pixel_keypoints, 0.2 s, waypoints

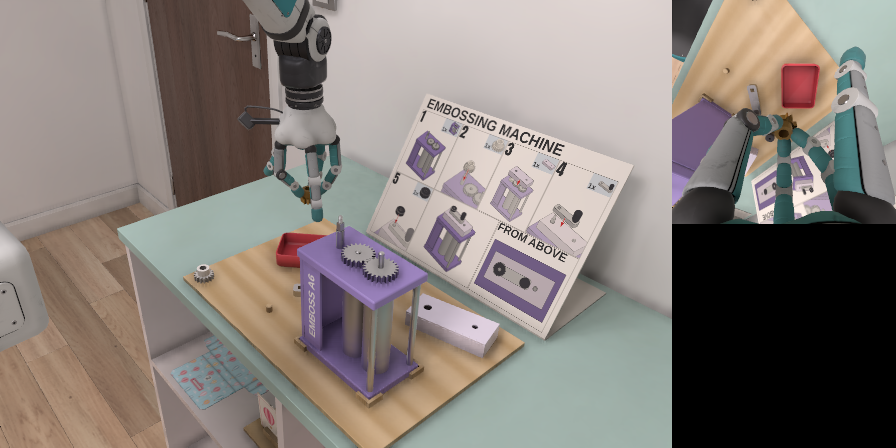R -48 -62 1025, 1 86 51, 87 -26 42, 17, tips 0 -16 146, 95 -31 143, 10 13 146, -10 14 146, -90 -29 145. Base. Camera 653, 1 -86 -52

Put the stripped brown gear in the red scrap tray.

R466368533464464538476462527t500511494i505499497m494491494r506491495l500500500
